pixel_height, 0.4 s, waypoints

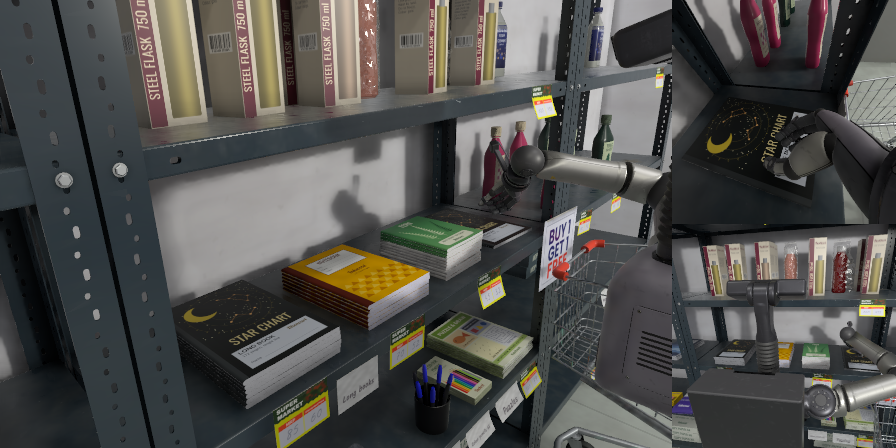R 375 362 1171, -62 65 45, 76 34 56, 26, tips 12 20 105, 18 59 105, 3 59 105, -10 60 102. Base. Camera 459, -2 32 95, 100 5 0

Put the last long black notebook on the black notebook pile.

R483204044517470473500t500500500m500500499r500501500 B500500500
